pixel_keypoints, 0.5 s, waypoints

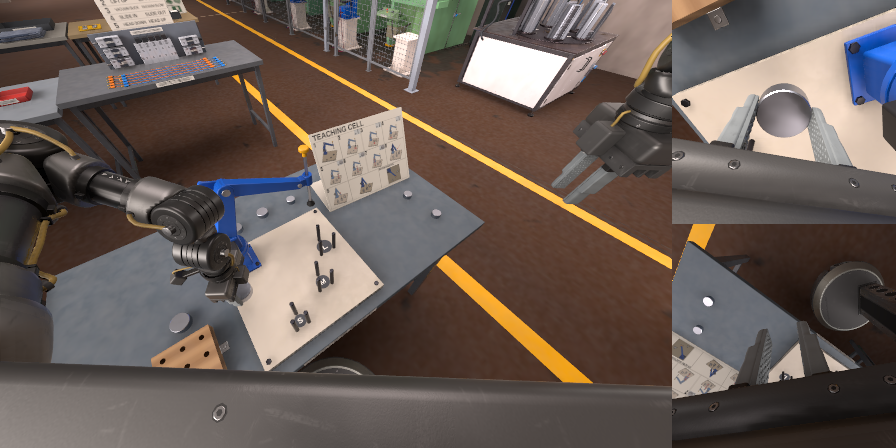R 401 -60 386, 0 61 80, -7 79 -60, 28. L -250 174 586, 0 61 79, -4 -79 61, 53. Base. Head 2 52. Camera 672, 0 -61 -79

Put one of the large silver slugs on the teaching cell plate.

R805346499 L450498608464525579450549604 B500500500
